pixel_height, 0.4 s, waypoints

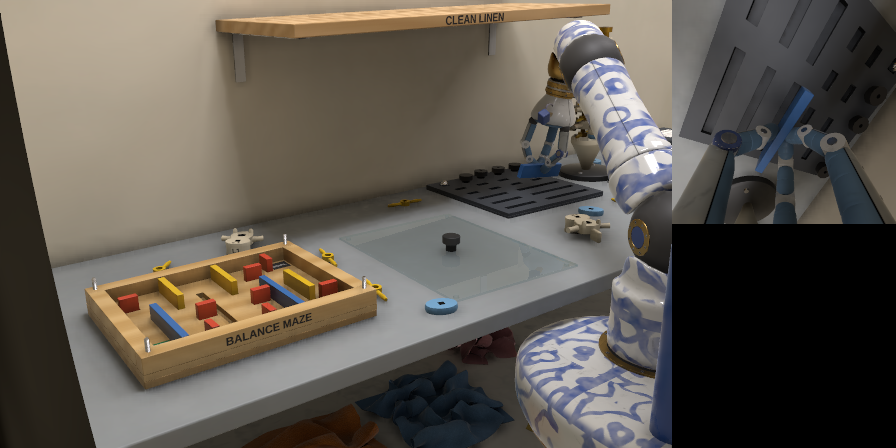R 420 376 1492, -19 98 6, -49 -15 86, 5, tips 0 -15 146, 6 6 144, -5 6 145. Base. Camera 433, -1 32 95, 100 3 0

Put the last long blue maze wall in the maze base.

R543151085511500532495t500517491i489489492m514485488 B500500500
